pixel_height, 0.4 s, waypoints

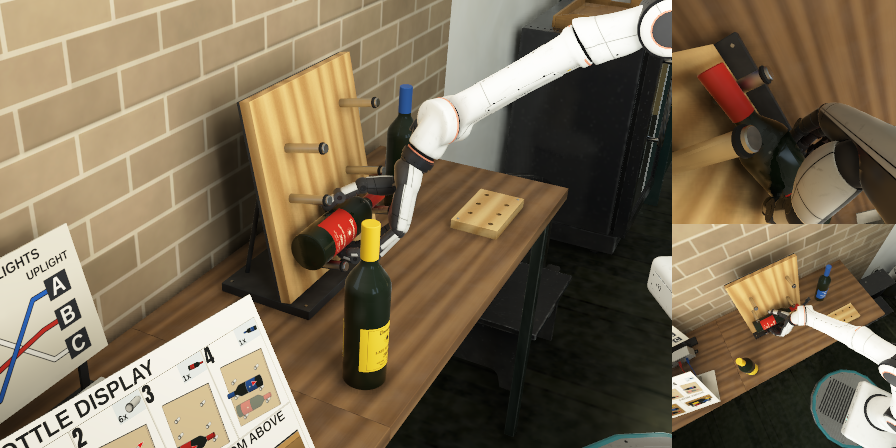R 20 770 1453, -94 35 -2, 35 92 -18, 71, tips 20 23 176, 30 114 178, 5 117 179, -18 115 173, -39 110 155. Base. Camera 897, 1 47 88, 100 -2 0

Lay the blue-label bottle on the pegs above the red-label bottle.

R339224125500500499525t501485500i500512500m500512499r500512500l500519499 B500500500
